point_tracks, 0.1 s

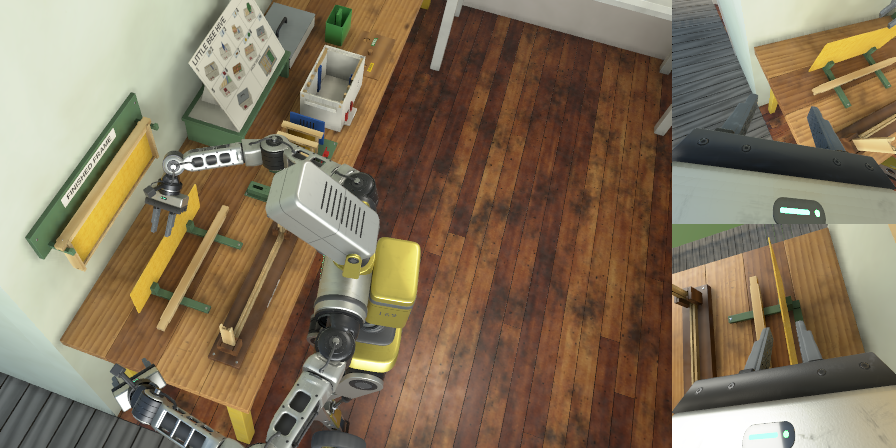R -514 18 1836, -26 92 30, -94 -31 12, 33. L -510 369 1554, -48 -16 86, 80 -48 36, 70. Base. Camera 1781, 6 -53 -85
0: (167.6, 191.0, 1.800)
1: (168.5, 231.9, 1.832)
2: (152.0, 226.3, 1.839)
10: (140.3, 390.2, 1.451)
11: (146.5, 361.1, 1.570)
12: (113.2, 381.6, 1.538)
base: (0.000, 0.000, 0.000)

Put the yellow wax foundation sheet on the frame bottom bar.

0: (168.9, 195.4, 1.819)
1: (169.5, 235.7, 1.852)
2: (153.9, 230.3, 1.859)
